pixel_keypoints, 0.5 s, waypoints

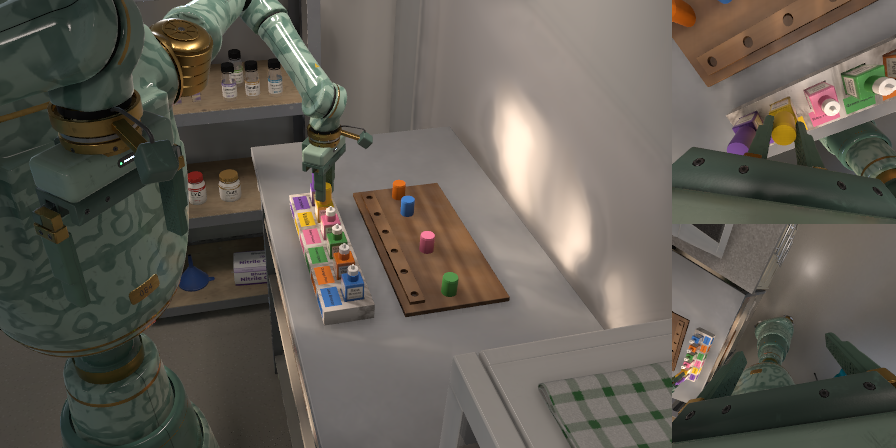R -188 27 608, 0 81 59, -54 49 -68, 110. L -24 -70 1421, -1 81 58, -42 52 -74, 29. Base. Camera 879, 0 -81 -59

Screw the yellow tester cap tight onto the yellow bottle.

R267369500 L488375500478450513498449488 B500500500
